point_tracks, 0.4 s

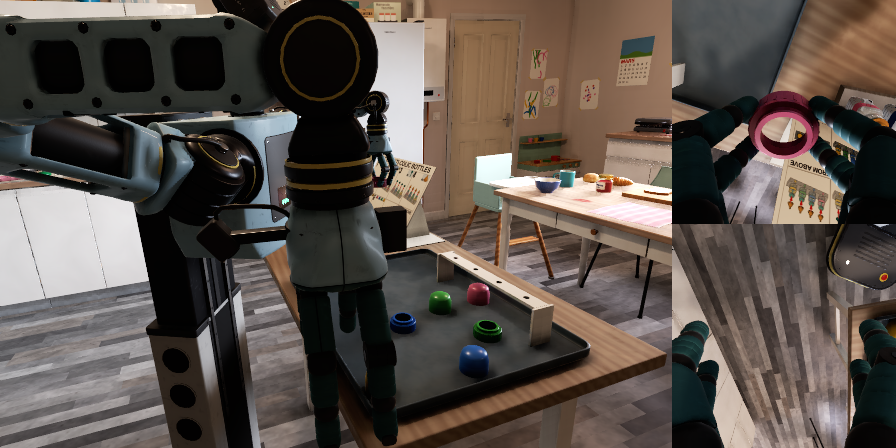R 3 110 320, 5 96 29, -16 -28 95, 112, tips 19 -66 131, 19 66 131, -19 66 131, -19 -66 131. L 123 -128 1202, 4 96 27, -65 -18 74, 37, tips 19 26 131, 19 -27 131, -19 -27 130, -19 27 131. Base. Camera 492, -5 -96 -29
0: (330.5, 216.7, 0.286)
1: (356.4, 425.6, 0.258)
2: (327.1, 320.7, 0.383)
3: (0.019, -0.066, 0.131)
4: (0.019, 0.066, 0.131)
5: (-0.019, 0.066, 0.131)
6: (-0.019, -0.066, 0.131)
10: (376.0, 138.4, 1.170)
11: (369.7, 178.8, 1.223)
12: (383.7, 180.7, 1.181)
13: (0.019, 0.026, 0.131)
14: (0.019, -0.027, 0.131)
15: (-0.019, -0.027, 0.130)
16: (-0.019, 0.027, 0.131)
base: (0.000, 0.000, 0.000)

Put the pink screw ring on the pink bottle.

0: (330.8, 216.7, 0.286)
1: (356.5, 425.6, 0.258)
2: (327.2, 320.7, 0.383)
10: (362.2, 145.6, 1.309)
11: (357.2, 182.3, 1.349)
12: (369.6, 182.4, 1.336)
13: (0.019, 0.017, 0.128)
14: (0.019, -0.011, 0.127)
15: (-0.019, -0.012, 0.126)
16: (-0.019, 0.012, 0.127)
